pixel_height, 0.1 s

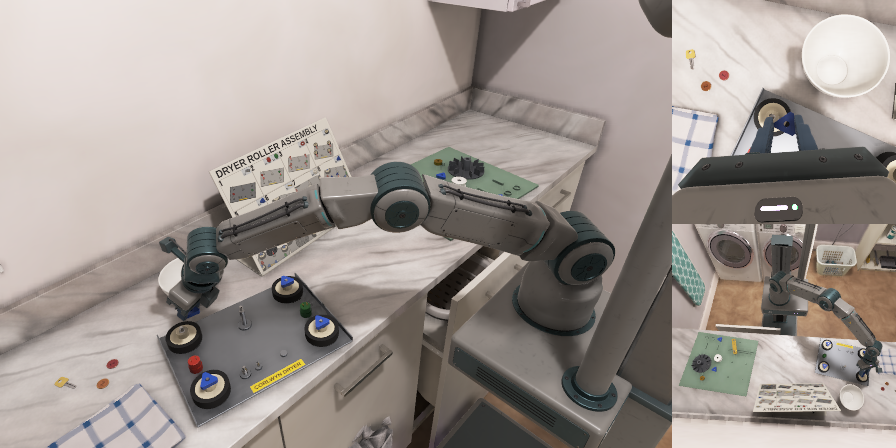R -342 718 700, -40 89 23, 47 -1 88, 29. Base. Camera 821, -2 59 81, 100 4 0

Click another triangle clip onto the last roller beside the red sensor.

R177318089500498501472 B500500500
